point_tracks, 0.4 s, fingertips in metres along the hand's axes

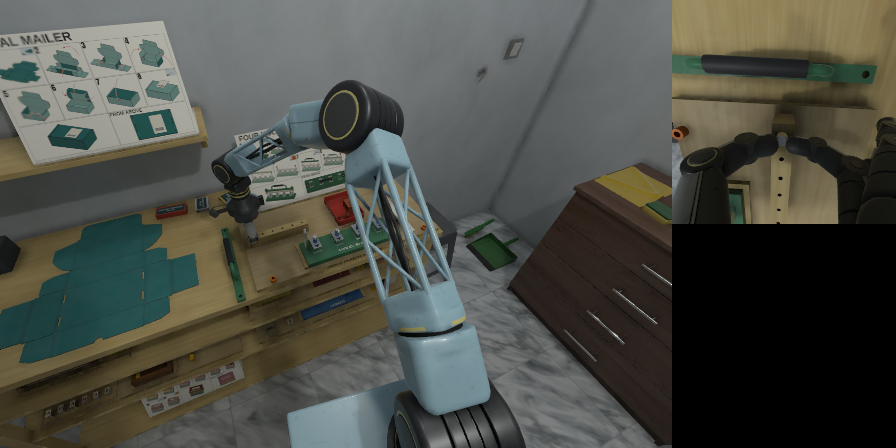R -290 38 1042, 1 72 70, -39 -64 66, 8, tips 0 -19 157, 30 119 162, 0 12 160, -30 118 163. Camera 1635, 0 -70 -71
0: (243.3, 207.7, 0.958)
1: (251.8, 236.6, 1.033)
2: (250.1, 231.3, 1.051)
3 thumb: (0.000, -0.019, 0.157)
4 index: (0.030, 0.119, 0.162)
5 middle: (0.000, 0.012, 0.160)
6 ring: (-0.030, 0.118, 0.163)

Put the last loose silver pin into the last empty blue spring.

0: (241.8, 202.8, 0.943)
1: (250.3, 231.7, 1.020)
2: (249.0, 227.8, 1.033)
3 thumb: (0.000, -0.014, 0.156)
4 index: (0.030, 0.107, 0.170)
5 middle: (0.000, 0.005, 0.157)
6 ring: (-0.030, 0.111, 0.168)
